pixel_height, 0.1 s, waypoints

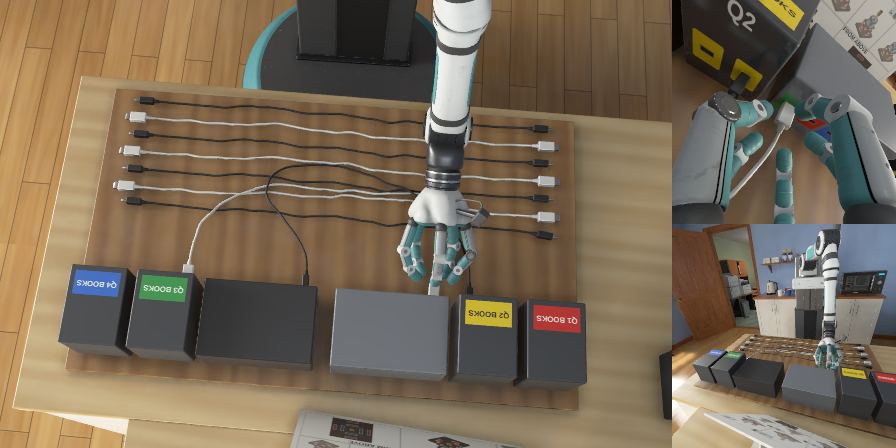R 171 1347 357, -7 50 -87, -94 27 22, 46, tips 0 -31 147, 29 -9 147, 18 24 146, -18 25 147, -30 -10 147. Base. Camera 1412, 0 95 31, 100 0 0

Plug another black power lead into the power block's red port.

R433264069500500500500t500500500i501500500m500500500r500500499l500500500 B500500500
